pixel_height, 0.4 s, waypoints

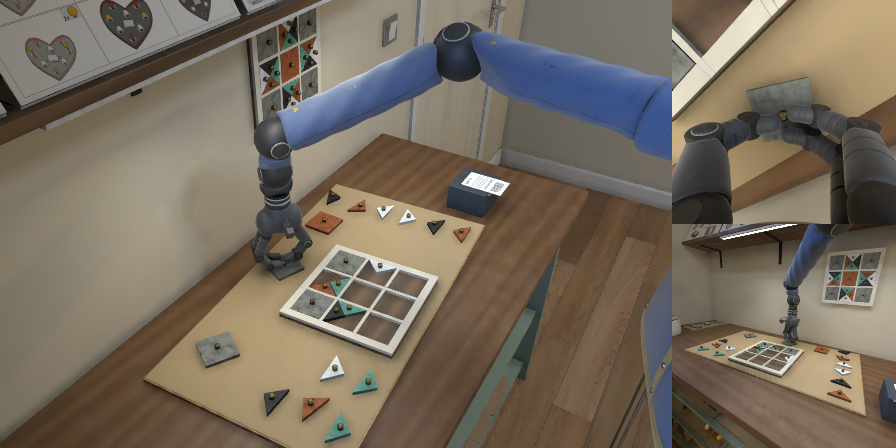R -138 983 1203, 1 100 0, -94 1 -35, 3, tips 0 -15 158, 15 12 159, -15 8 158. Base. Camera 1004, 0 58 81, 100 1 0

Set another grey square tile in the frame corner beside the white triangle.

R281260025500500500497t500507497i500492497m500496498 B500500500
